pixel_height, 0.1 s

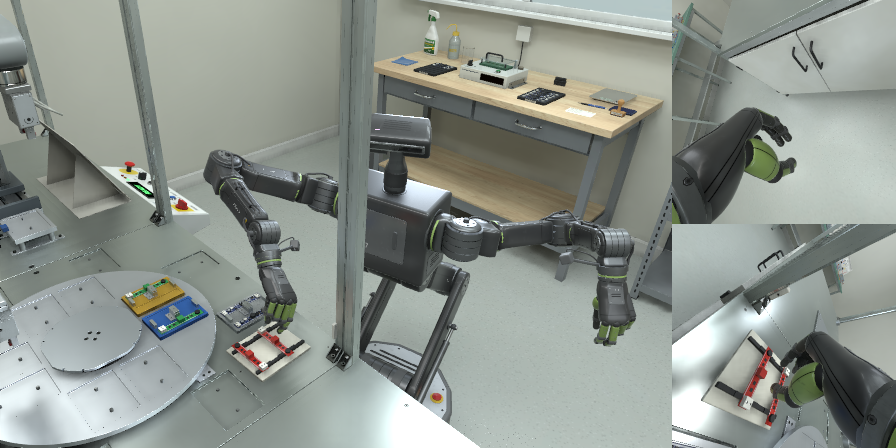R -137 886 995, -28 92 -28, 71 0 -71, 17, tips 15 24 124, 15 69 126, 6 43 74, -10 40 66, -21 39 60. L 642 874 965, 11 97 21, 6 -21 97, 25, tips 15 -27 124, 24 -67 125, 7 -67 126, -10 -40 66, -21 -39 59. Base. Camera 939, 1 52 86, 100 -2 0

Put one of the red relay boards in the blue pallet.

R274325045500499500500t500500500i500500500m500500499r500500500l500500500 L598331065500500500501t500500500i500499499r500500500l500500500
